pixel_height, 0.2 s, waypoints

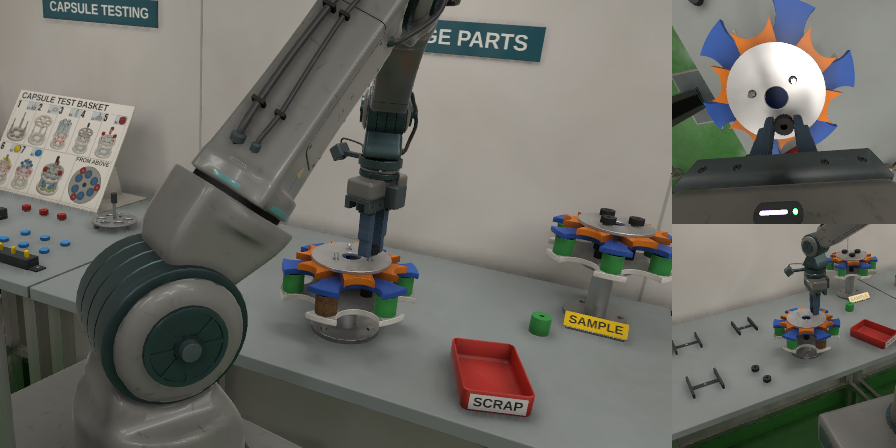R 84 318 894, 0 100 1, 60 -1 80, 26. Base. Camera 476, 3 30 95, 100 -8 0

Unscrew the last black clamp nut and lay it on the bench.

R370246158500439499474
